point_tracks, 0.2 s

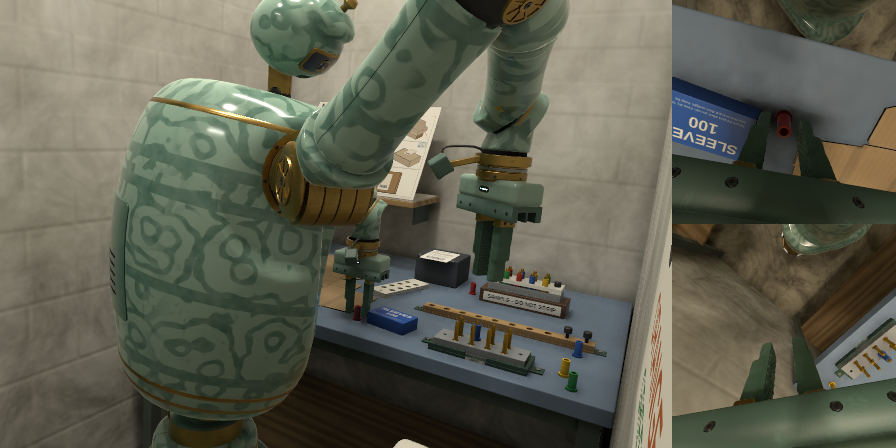R 202 60 704, -8 98 18, -39 -20 90, 19. L 47 179 1130, -7 98 19, -85 -16 50, 28. Base. Camera 1203, 7 -98 -18
0: (499.5, 178.1, 0.683)
1: (497.3, 272.4, 0.687)
2: (478.0, 264.2, 0.722)
10: (361.3, 252.5, 1.107)
11: (347.1, 304.5, 1.142)
12: (366.9, 309.9, 1.118)
base: (0.000, 0.000, 0.000)

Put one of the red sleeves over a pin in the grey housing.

0: (499.5, 178.1, 0.683)
1: (497.3, 272.4, 0.687)
2: (478.0, 264.3, 0.722)
10: (360.5, 252.2, 1.107)
11: (352.3, 305.9, 1.135)
12: (360.7, 308.1, 1.125)
